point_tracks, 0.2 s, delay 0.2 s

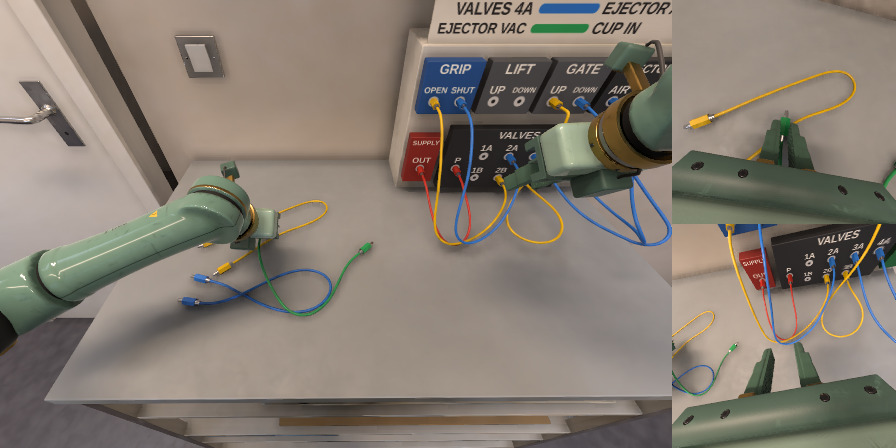R 266 -60 389, -6 16 98, 99 -7 7, 28. L -154 14 574, 3 15 99, 100 3 -3, 12. Base. Head 0 46. Camera 1288, 0 -69 -72
0: (616.2, 140.8, 0.271)
1: (509.2, 180.9, 0.388)
2: (542.1, 178.9, 0.391)
10: (238.7, 220.4, 0.456)
11: (267.8, 229.9, 0.574)
12: (252.4, 229.4, 0.575)
base: (0.000, 0.000, 0.000)
head: (0.000, 0.803)

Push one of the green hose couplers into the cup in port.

0: (616.2, 140.8, 0.271)
1: (509.2, 180.9, 0.388)
2: (542.2, 178.9, 0.391)
10: (238.1, 220.9, 0.457)
11: (264.3, 230.2, 0.575)
12: (254.7, 229.8, 0.576)
base: (0.000, 0.000, 0.001)
head: (0.000, 0.801)
